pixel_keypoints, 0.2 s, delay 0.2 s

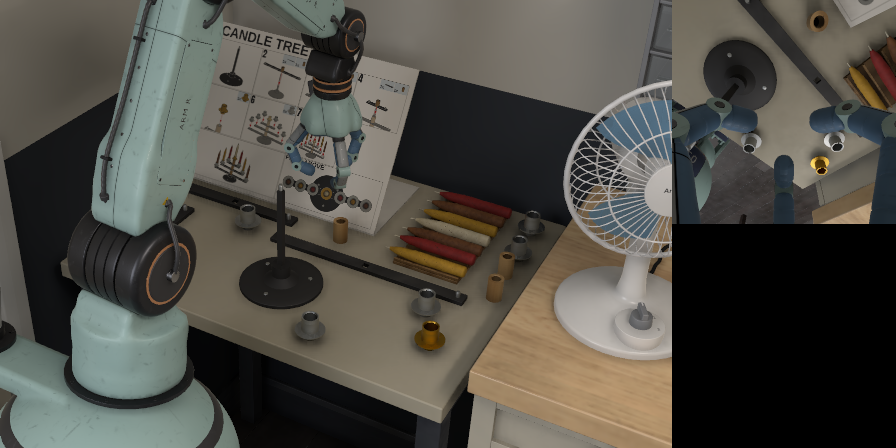R -10 -75 1665, -3 84 55, 98 14 -17, 47, tips 0 -32 132, 27 16 132, -27 16 132. Base. Camera 1039, 2 -83 -55

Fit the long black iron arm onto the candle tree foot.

R501345507480434512518453502t500500500i500500500m500500500
